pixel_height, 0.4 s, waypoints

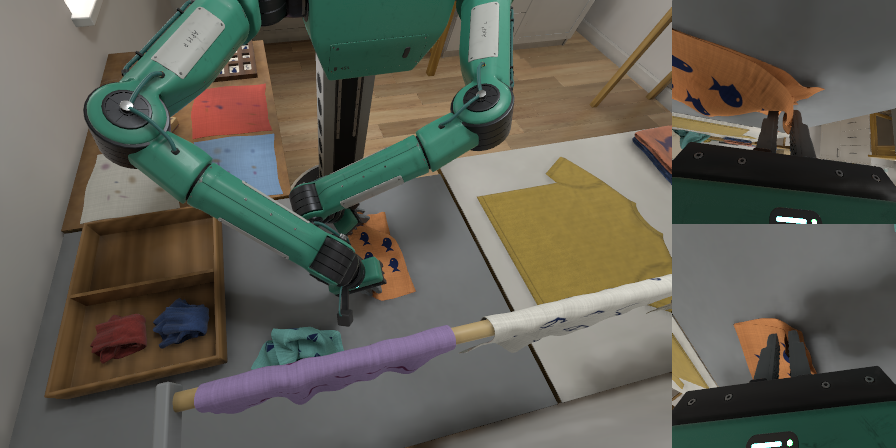R 106 692 251, 48 87 6, -87 49 -10, 12. L 89 688 452, 63 70 34, -47 0 88, 14. Base. Camera 719, 2 85 52, 100 -3 0

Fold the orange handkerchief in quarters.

R372288031500500501506 L361214031500500500509 B500500500
